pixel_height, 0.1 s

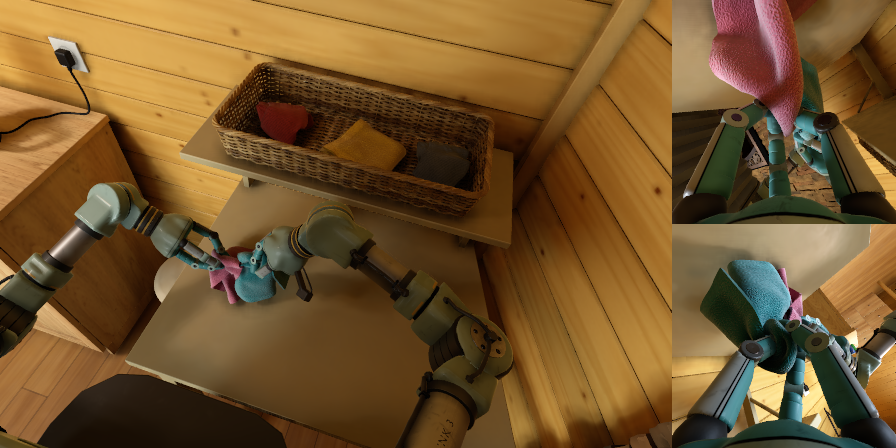R -107 702 437, -58 79 20, -81 -58 -6, 11, tips 0 6 142, 10 -9 147, 19 8 138. L -196 743 467, 83 53 -18, 27 -10 96, 4, tips 0 7 148, 12 -6 147, 5 -9 141. Base. Camera 874, 6 79 61, 100 -7 0

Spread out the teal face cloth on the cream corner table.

R261266158488516504549t500523480i453488454m517471469 L221259131500500500545t500463470i460522459m524526468 B500500500
